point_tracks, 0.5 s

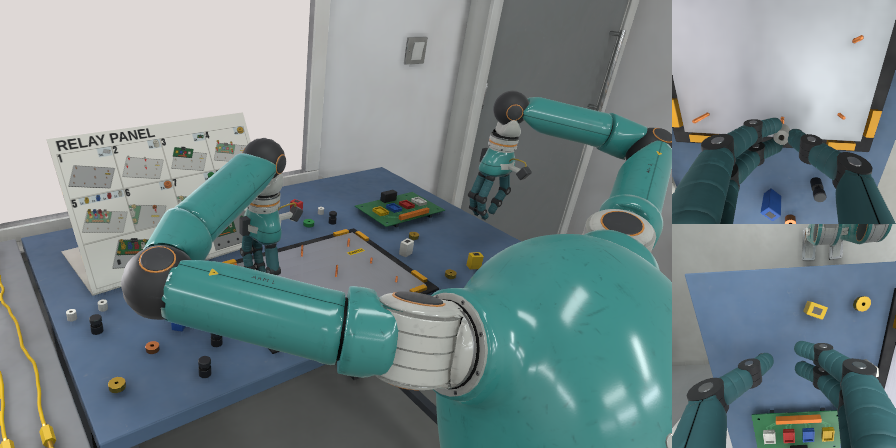R 345 -33 1225, -9 89 45, -81 20 -55, 21, tips 0 -19 145, 12 19 147, -12 19 147. L -140 99 1005, -8 88 47, 58 42 -70, 4, tips 0 12 144, 12 -10 146, -12 -8 146. Base. Camera 623, 8 -89 -46
0: (498.0, 159.0, 1.171)
1: (492.0, 206.7, 1.237)
2: (480.3, 210.1, 1.214)
3: (0.000, -0.019, 0.145)
4: (0.012, 0.019, 0.147)
5: (-0.012, 0.019, 0.147)
10: (261.5, 219.2, 0.949)
11: (263.3, 279.1, 0.996)
12: (257.1, 272.8, 1.013)
13: (0.000, 0.012, 0.144)
14: (0.012, -0.010, 0.146)
15: (-0.012, -0.008, 0.146)
base: (0.000, 0.000, 0.000)

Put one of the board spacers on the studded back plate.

0: (498.0, 158.9, 1.171)
1: (492.1, 206.7, 1.237)
2: (480.2, 210.1, 1.214)
3: (0.000, -0.020, 0.146)
10: (261.3, 225.2, 0.956)
11: (262.6, 283.8, 1.005)
12: (257.5, 278.5, 1.019)
13: (0.000, 0.002, 0.140)
14: (0.012, -0.003, 0.143)
15: (-0.012, -0.001, 0.143)
